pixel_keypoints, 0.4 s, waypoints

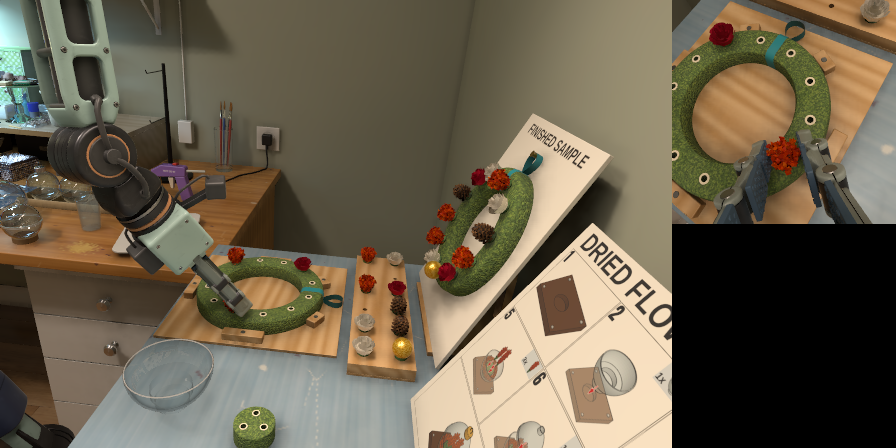R -153 106 669, 37 64 67, 64 35 -68, 28. Camera 410, 7 -91 -40

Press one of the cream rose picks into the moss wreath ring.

R348532501386592508407622493
